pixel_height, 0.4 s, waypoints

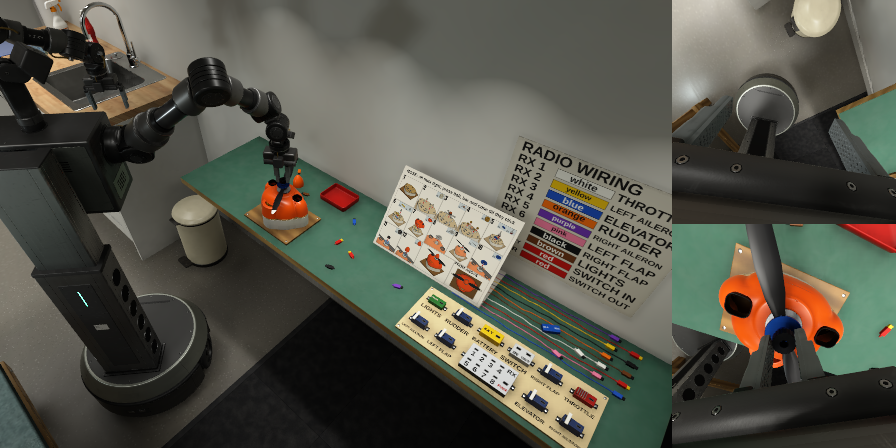R -185 935 1213, 0 100 0, 99 0 -13, 25. L -880 824 1531, 0 100 0, 99 0 10, 110. Base. Camera 1113, 0 69 72, 100 0 0

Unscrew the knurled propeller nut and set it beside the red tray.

R282178177500414500496 L110105289 B500500500
